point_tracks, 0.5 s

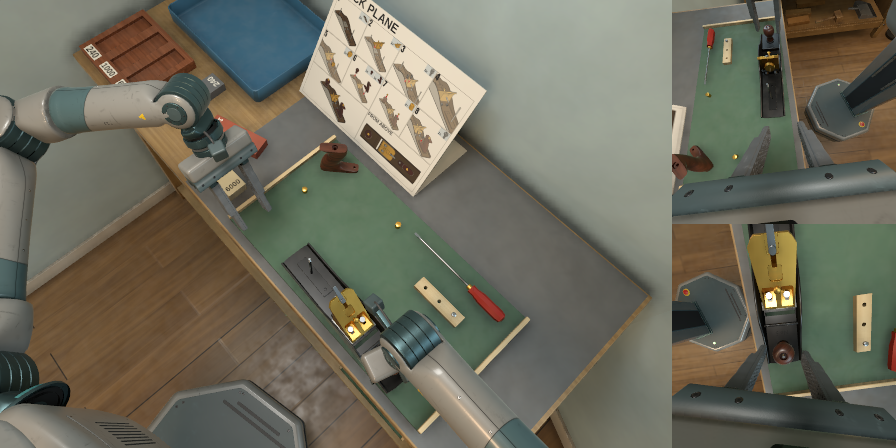R 109 268 911, 1 39 92, 90 -40 16, 64. L -164 -20 933, 32 69 65, -73 62 -29, 50. Base. Camera 1012, 0 -40 -92
0: (398.8, 353.9, 0.800)
1: (372.1, 372.2, 0.904)
2: (410.9, 352.7, 0.918)
10: (223.0, 166.1, 0.855)
11: (237.9, 223.8, 0.923)
12: (265.7, 202.1, 0.943)
base: (0.000, 0.000, 0.000)

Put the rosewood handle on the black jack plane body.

0: (406.5, 345.3, 0.718)
1: (376.1, 366.6, 0.822)
2: (418.7, 345.2, 0.835)
10: (279.0, 129.0, 0.876)
11: (287.8, 182.7, 0.960)
12: (303.6, 157.1, 0.990)
